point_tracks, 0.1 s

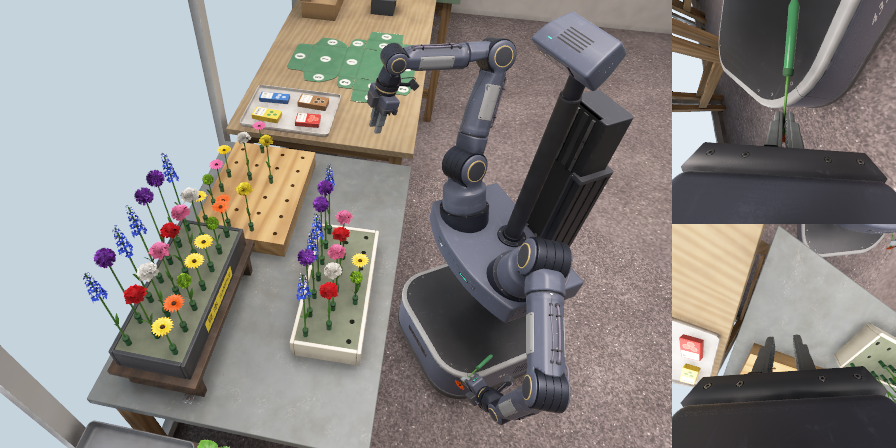R 123 -303 1546, -18 70 69, 37 70 -61, 26. L 440 532 1690, -25 -8 96, 49 85 20, 4. Base. Camera 1914, 1 -66 -75
0: (384.4, 90.7, 1.464)
1: (371.5, 120.8, 1.561)
2: (377.8, 129.4, 1.532)
10: (484.4, 394.7, 1.574)
11: (466.8, 383.0, 1.692)
12: (463.6, 377.4, 1.688)
base: (0.000, 0.000, 0.000)

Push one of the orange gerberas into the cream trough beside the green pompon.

0: (384.6, 89.6, 1.462)
1: (371.7, 119.8, 1.558)
2: (378.0, 128.4, 1.530)
10: (484.6, 394.4, 1.571)
11: (467.1, 382.9, 1.690)
12: (463.6, 376.8, 1.685)
